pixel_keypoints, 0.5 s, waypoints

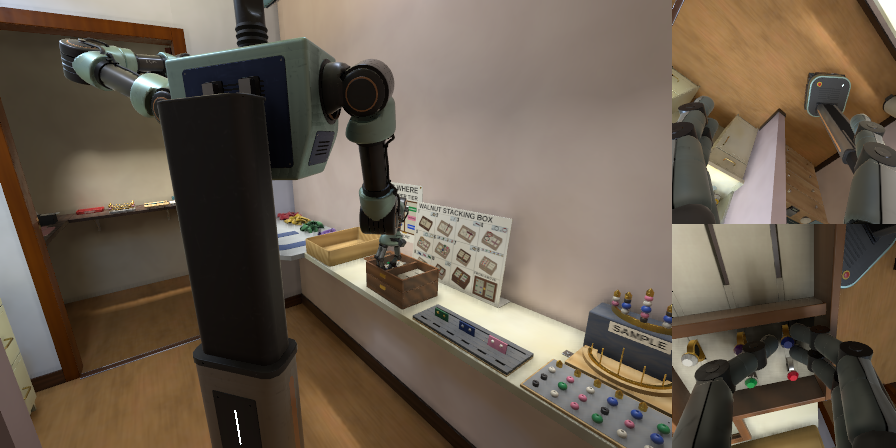R 191 163 1167, -10 97 21, -89 1 -45, 10, tips 0 -14 146, 12 14 147, -12 12 147. L -526 -331 1153, 5 96 26, 95 4 -31, 126, tips 0 75 145, 12 -74 147, -12 -74 147. Base. Camera 569, -5 -96 -26

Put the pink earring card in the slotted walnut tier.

R556507484556553486546554484t500499500i500501500m500501500 L353314500 B500500500
